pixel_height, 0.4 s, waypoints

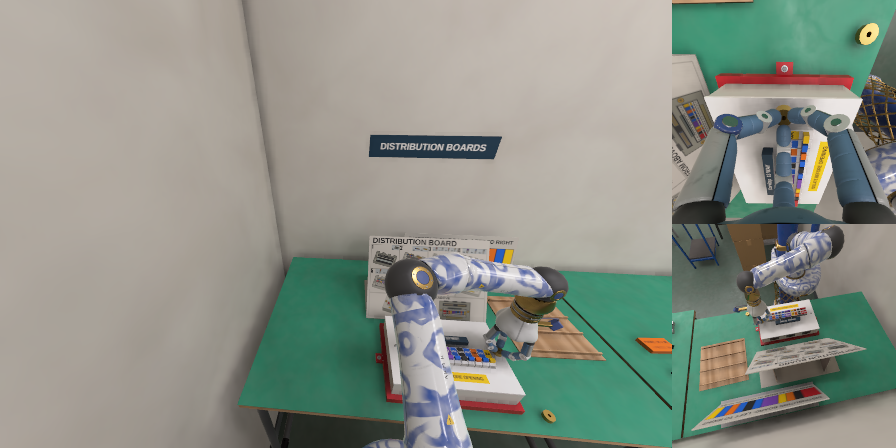R 458 618 362, -1 100 1, -56 0 -83, 11, tips 0 -12 144, 12 7 145, -13 7 145. Base. Camera 720, 0 51 86, 100 0 0

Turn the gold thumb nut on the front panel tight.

R499347102501391499517t500491503i507505502m494503502 B500500500
